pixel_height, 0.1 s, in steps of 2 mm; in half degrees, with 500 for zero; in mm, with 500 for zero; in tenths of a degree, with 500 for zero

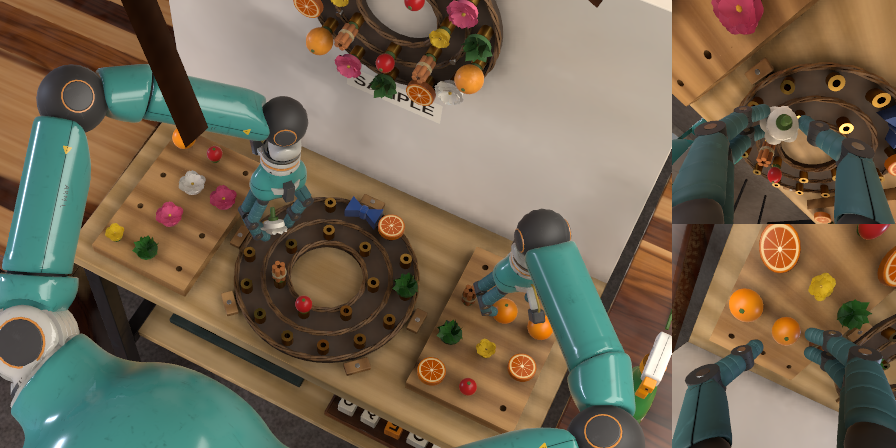R 293 1521 780, -2 99 10, -98 0 -20, 46, tips 0 -32 145, 12 31 147, -12 30 146. L -71 1538 920, -8 99 -15, 89 13 43, 29, tips 0 24 145, 12 -23 146, -12 -22 146. Base. Camera 2428, 1 86 51, 100 -2 0

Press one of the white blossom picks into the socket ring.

R510298453500500500499t500501500i500500500m500500500 L273219452500500500485t500486495i500511497m500509497
